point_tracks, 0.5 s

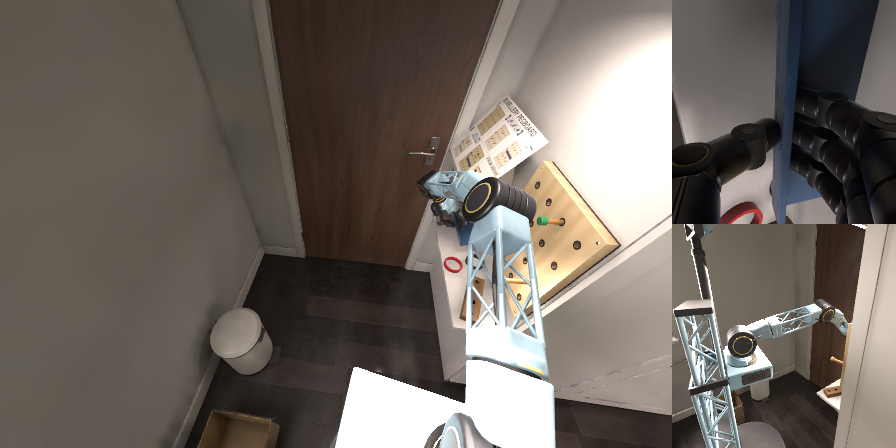R 562 -4 1186, 62 60 51, 78 -35 -53, 3, tips 0 -14 174, 30 13 177, 0 13 177, -30 13 177. Base. Camera 939, 0 -69 -73
0: (444.3, 206.0, 1.125)
1: (451.8, 223.1, 1.192)
2: (456.9, 221.4, 1.180)
3: (0.000, -0.014, 0.174)
4: (0.030, 0.013, 0.177)
5: (0.000, 0.013, 0.177)
6: (-0.030, 0.013, 0.177)
base: (0.000, 0.000, 0.000)

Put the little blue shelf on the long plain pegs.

0: (439.9, 206.8, 1.009)
1: (446.7, 226.2, 1.079)
2: (451.6, 224.8, 1.069)
3: (0.000, 0.007, 0.163)
4: (0.030, 0.001, 0.172)
5: (0.000, 0.001, 0.172)
6: (-0.030, 0.001, 0.172)
